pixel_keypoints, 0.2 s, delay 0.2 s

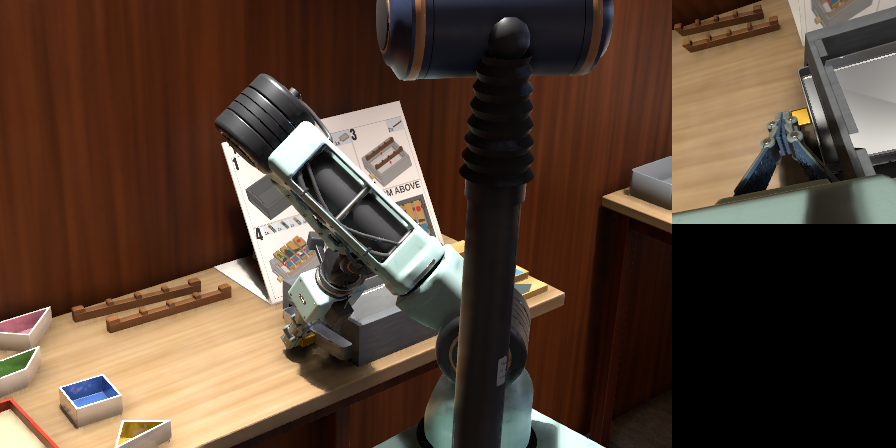R -71 184 1828, -38 54 75, 78 -25 58, 0. Base. Camera 943, 1 -91 -40

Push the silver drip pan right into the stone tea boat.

R488610504455668503467661504 B500500500
